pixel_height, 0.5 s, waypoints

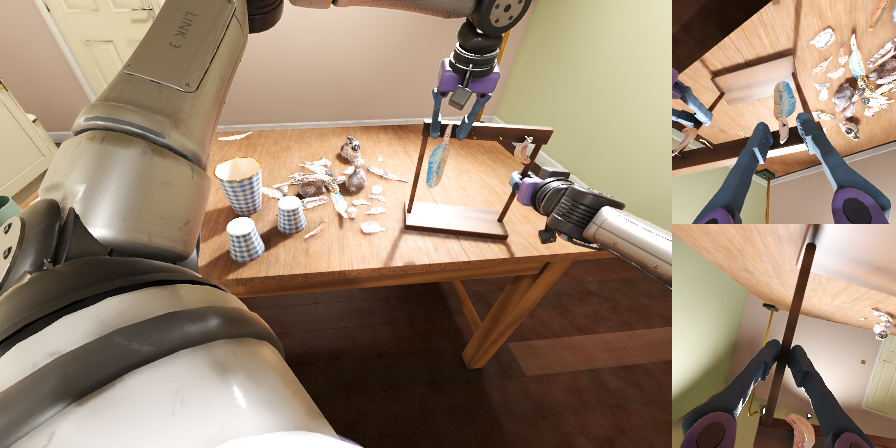R 403 339 517, 17 33 93, -98 0 18, 11. L 218 231 529, 4 97 25, -99 0 16, 32. Camera 482, 0 67 74, 100 0 0

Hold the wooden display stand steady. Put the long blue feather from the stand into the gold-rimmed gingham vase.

R522179143500500500489 L448130249501500500501
